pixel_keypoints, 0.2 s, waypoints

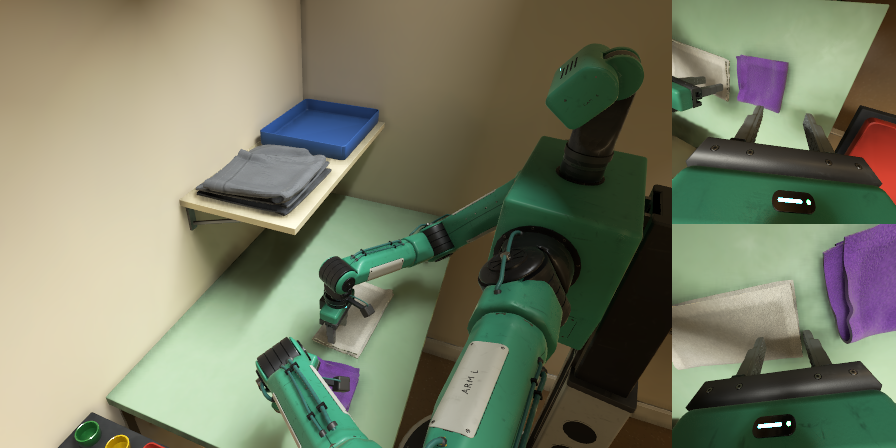R 3 285 1178, -1 78 62, -45 55 -70, 56. L -61 351 890, 12 57 81, -35 79 -50, 60. Base. Camera 953, 2 -83 -56

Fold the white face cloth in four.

R500628515506655513494687514 L458731500461787498478725502 B500500500
